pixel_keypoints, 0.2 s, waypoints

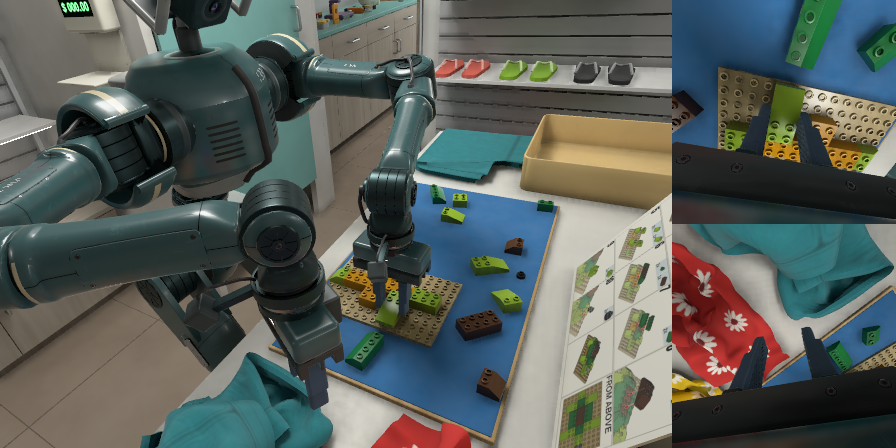R -32 174 482, 9 84 53, -48 -43 76, 40. L 93 130 710, 8 84 54, -85 -22 48, 30. Base. Camera 543, -9 -84 -53

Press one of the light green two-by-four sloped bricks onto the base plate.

L554530503549615492561621512 B500500500
